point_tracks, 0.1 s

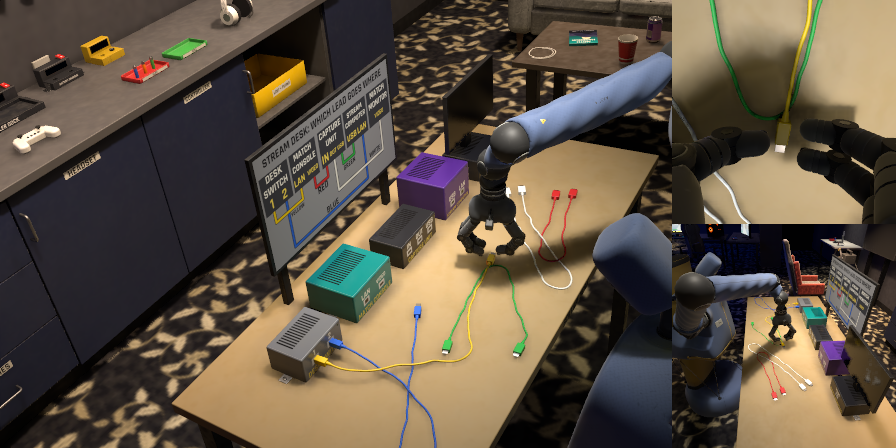R 386 68 1892, 9 79 61, -95 -12 30, 25, tips 0 -24 159, 15 23 160, -15 23 160. Base. Camera 2022, -13 -81 -57
0: (491.1, 212.2, 1.819)
1: (498.6, 251.5, 1.885)
2: (480.4, 249.1, 1.899)
3: (0.000, -0.024, 0.159)
4: (0.015, 0.023, 0.160)
5: (-0.015, 0.023, 0.160)
base: (0.000, 0.000, 0.000)

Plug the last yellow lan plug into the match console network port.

0: (491.6, 213.5, 1.833)
1: (499.1, 252.5, 1.899)
2: (481.0, 250.1, 1.913)
4: (0.015, 0.024, 0.160)
5: (-0.015, 0.024, 0.161)
